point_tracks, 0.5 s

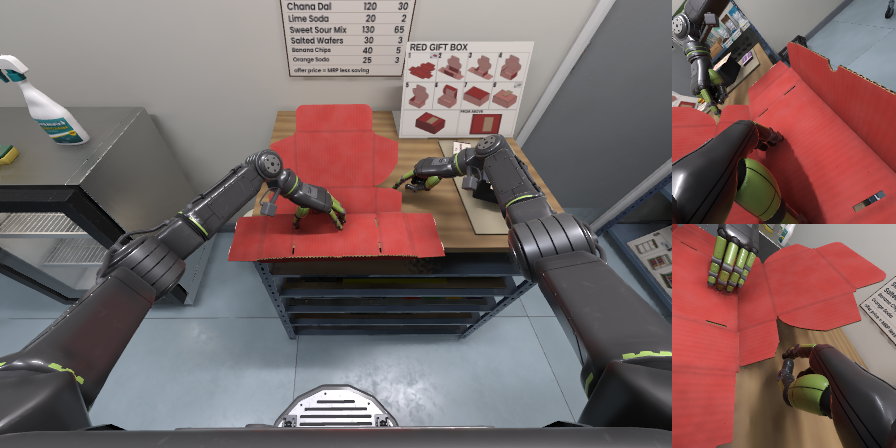R 235 -90 782, -13 56 81, -86 -47 19, 0, tips 32 78 95, 29 110 122, 5 40 64, -9 37 59, -22 37 55. L -46 4 727, 3 61 79, -100 2 2, 96, tips 16 13 122, 21 -104 125, 4 -107 125, -13 -107 121, -28 -104 102. Base. Head 0 52. Camera 1437, 0 -62 -78
0: (433.5, 161.0, 0.684)
1: (419.0, 193.7, 0.780)
2: (412.6, 190.6, 0.784)
3: (0.032, 0.078, 0.095)
4: (0.029, 0.110, 0.122)
5: (0.005, 0.040, 0.064)
6: (-0.009, 0.037, 0.059)
7: (-0.022, 0.037, 0.055)
10: (313.9, 193.5, 0.632)
11: (296.6, 225.0, 0.728)
12: (339.5, 224.1, 0.725)
13: (0.016, 0.013, 0.122)
14: (0.021, -0.104, 0.125)
15: (0.004, -0.107, 0.125)
16: (-0.013, -0.107, 0.121)
17: (-0.028, -0.104, 0.102)
base: (0.000, 0.000, 0.000)
head: (-0.006, 0.901)

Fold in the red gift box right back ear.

0: (434.4, 169.5, 0.633)
1: (418.0, 202.9, 0.729)
2: (411.4, 199.4, 0.733)
5: (0.005, 0.040, 0.065)
6: (-0.009, 0.038, 0.059)
10: (314.4, 199.1, 0.643)
11: (297.7, 229.5, 0.738)
12: (337.4, 229.4, 0.737)
13: (0.013, 0.008, 0.123)
14: (0.021, -0.105, 0.124)
15: (0.005, -0.101, 0.127)
16: (-0.013, -0.106, 0.121)
